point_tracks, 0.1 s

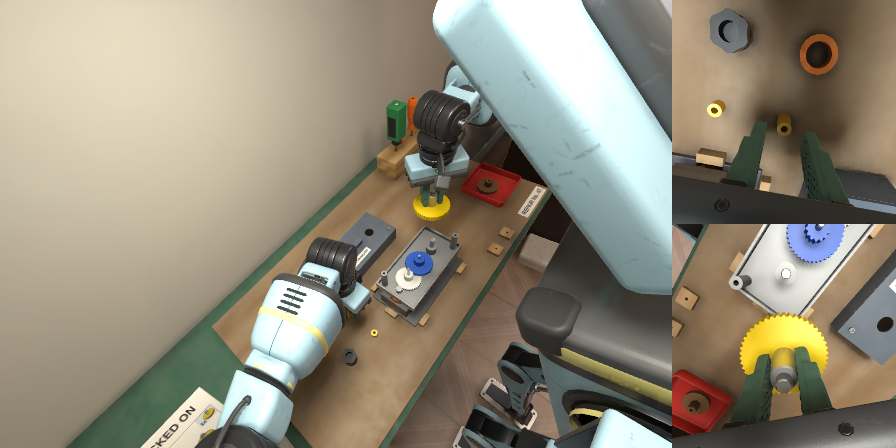R 213 -55 675, 17 61 77, -98 21 5, 21. L 28 188 680, 17 61 78, -73 -45 51, 32. Base. Camera 706, -17 -61 -78
0: (435.5, 155.8, 0.582)
1: (440.2, 196.0, 0.674)
2: (421.8, 200.0, 0.676)
10: (339.1, 282.5, 0.587)
11: (338.8, 300.0, 0.694)
12: (356.4, 313.9, 0.667)
base: (0.000, 0.000, 0.000)

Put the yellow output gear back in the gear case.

0: (437.4, 172.5, 0.556)
1: (437.0, 213.2, 0.648)
2: (427.7, 215.2, 0.649)
10: (339.1, 282.7, 0.587)
11: (338.8, 300.2, 0.693)
12: (356.4, 314.0, 0.667)
